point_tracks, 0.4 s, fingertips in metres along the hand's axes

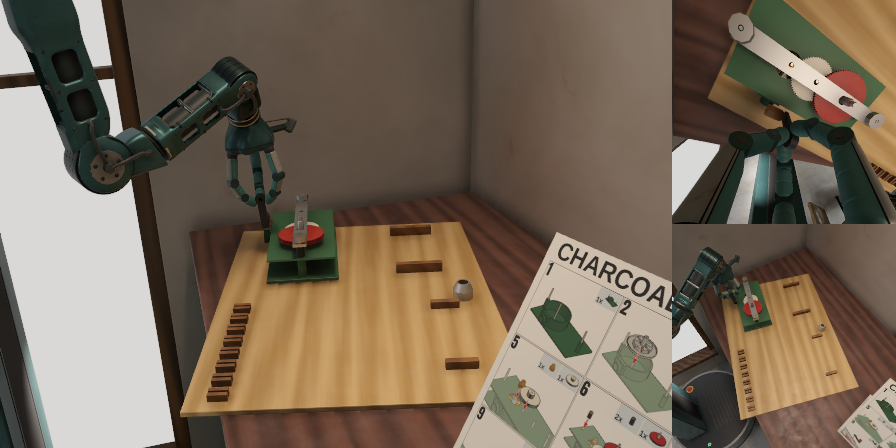R -145 -52 1335, 15 94 32, 5 32 -95, 7, tips 0 -2 149, 15 9 151, -14 8 151. Base. Camera 562, -5 -93 -37
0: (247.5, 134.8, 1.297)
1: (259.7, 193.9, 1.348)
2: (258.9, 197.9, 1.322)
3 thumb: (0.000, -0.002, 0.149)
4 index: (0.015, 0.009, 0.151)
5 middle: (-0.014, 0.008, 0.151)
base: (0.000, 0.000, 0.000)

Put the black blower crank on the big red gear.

0: (255.7, 135.8, 1.214)
1: (272.4, 179.7, 1.309)
2: (272.2, 187.3, 1.296)
3 thumb: (0.000, 0.001, 0.147)
4 index: (-0.001, 0.002, 0.143)
5 middle: (0.002, 0.001, 0.142)
